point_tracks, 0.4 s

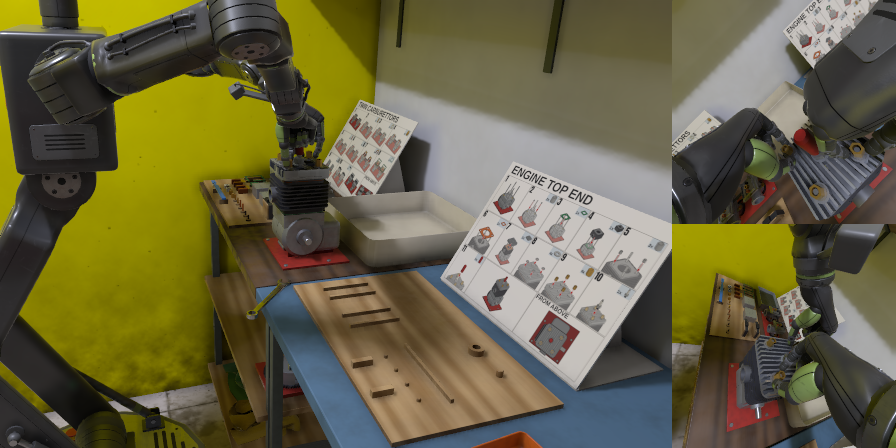R -104 -143 1271, -6 86 50, 19 -48 86, 7, tips 16 32 124, 15 63 125, 7 45 63, -10 43 56, -22 42 51. L -65 -169 1359, 3 95 30, -100 5 -6, 8, tips 15 -31 124, 16 -64 126, 6 -44 72, -10 -40 64, -21 -39 58. Base. Camera 559, 4 -94 -35
0: (289.1, 105.6, 1.211)
1: (286.2, 160.5, 1.259)
2: (289.4, 155.9, 1.282)
3: (0.016, 0.032, 0.124)
4: (0.015, 0.063, 0.125)
5: (0.007, 0.045, 0.063)
6: (-0.010, 0.043, 0.056)
7: (-0.022, 0.042, 0.051)
10: (305.3, 99.4, 1.323)
11: (301.4, 151.5, 1.358)
12: (313.3, 151.0, 1.360)
13: (0.015, -0.031, 0.124)
14: (0.016, -0.064, 0.126)
15: (0.006, -0.044, 0.072)
16: (-0.010, -0.040, 0.064)
17: (-0.021, -0.039, 0.058)
base: (0.000, 0.000, 0.000)

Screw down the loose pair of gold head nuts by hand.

0: (291.1, 106.6, 1.208)
1: (287.4, 161.5, 1.257)
2: (288.5, 156.3, 1.281)
3: (0.016, 0.031, 0.124)
5: (0.007, 0.042, 0.067)
6: (-0.009, 0.039, 0.060)
7: (-0.021, 0.039, 0.054)
10: (305.7, 99.7, 1.320)
11: (302.1, 151.9, 1.355)
12: (313.8, 151.0, 1.361)
14: (0.016, -0.063, 0.126)
15: (0.006, -0.044, 0.073)
16: (-0.010, -0.040, 0.066)
17: (-0.021, -0.039, 0.059)
